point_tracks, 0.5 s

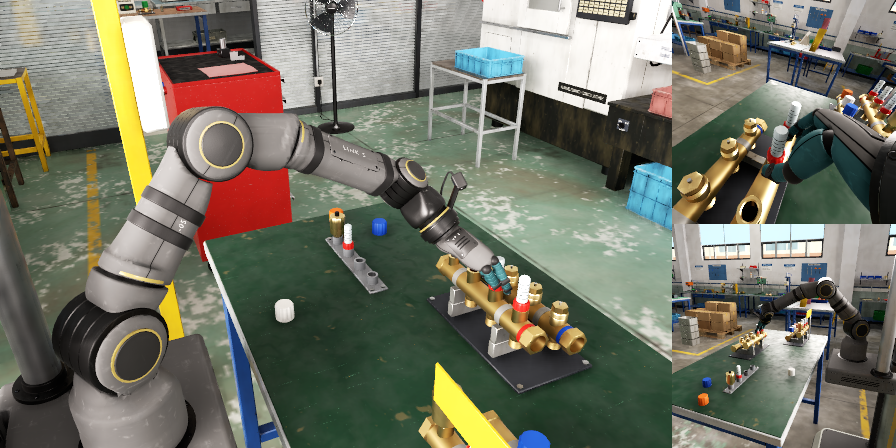R 253 90 873, 54 62 57, 38 42 -82, 24, tips 13 14 105, 12 65 106, 5 36 60. Base. Camera 620, -4 -89 -46
0: (463.8, 233.6, 0.806)
1: (486.5, 272.9, 0.892)
2: (503.6, 287.0, 0.855)
3: (0.013, 0.014, 0.105)
4: (0.012, 0.065, 0.106)
5: (0.005, 0.036, 0.060)
base: (0.000, 0.000, 0.000)

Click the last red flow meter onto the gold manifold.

0: (461.0, 228.0, 0.799)
1: (484.0, 268.0, 0.886)
2: (501.4, 282.3, 0.849)
5: (0.005, 0.037, 0.062)
